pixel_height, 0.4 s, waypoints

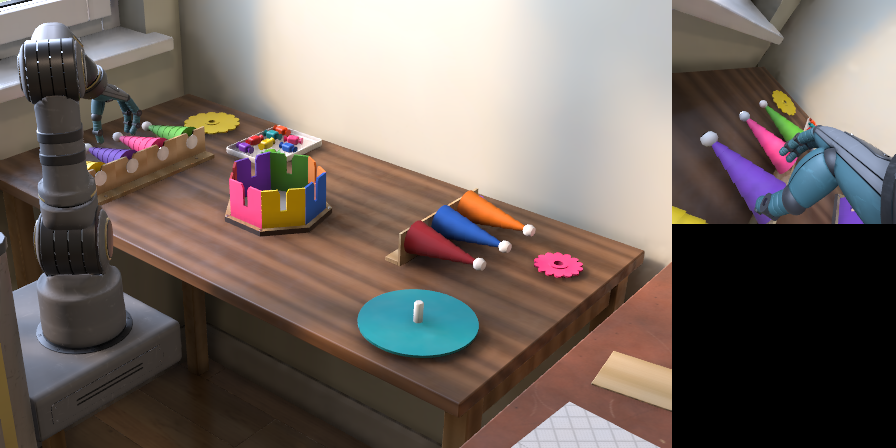R -405 751 1789, 0 100 0, 65 0 76, 55, tips 13 5 105, 18 73 106, 3 74 106. Base. Camera 844, 0 46 89, 100 -1 0

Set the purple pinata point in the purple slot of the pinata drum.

R116151056500500500497t500503500i500499500m500497500
